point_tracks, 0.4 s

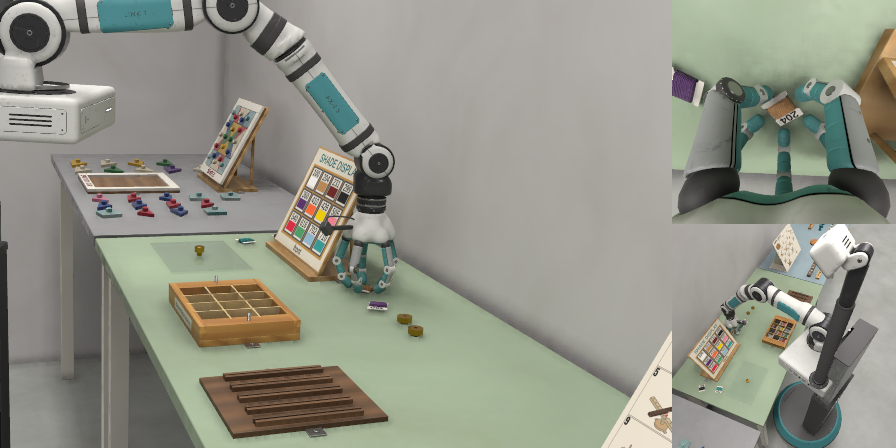R 61 119 1885, -6 98 21, 46 -16 87, 53, tips 0 -34 147, 32 -11 147, 20 28 147, -20 28 146, -33 -11 146. Base. Camera 1394, 6 -98 -21
0: (368.8, 223.9, 1.859)
1: (357.1, 285.4, 1.853)
2: (372.5, 277.6, 1.916)
3: (0.000, -0.034, 0.147)
4: (0.032, -0.011, 0.147)
5: (0.020, 0.028, 0.147)
6: (-0.020, 0.028, 0.146)
7: (-0.033, -0.011, 0.146)
base: (0.000, 0.000, 0.000)

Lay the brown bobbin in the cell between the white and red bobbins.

0: (368.9, 225.0, 1.859)
1: (358.0, 286.0, 1.857)
2: (371.8, 279.0, 1.913)
3: (0.000, -0.029, 0.147)
4: (0.027, -0.009, 0.147)
5: (0.017, 0.024, 0.147)
6: (-0.017, 0.024, 0.146)
7: (-0.029, -0.009, 0.146)
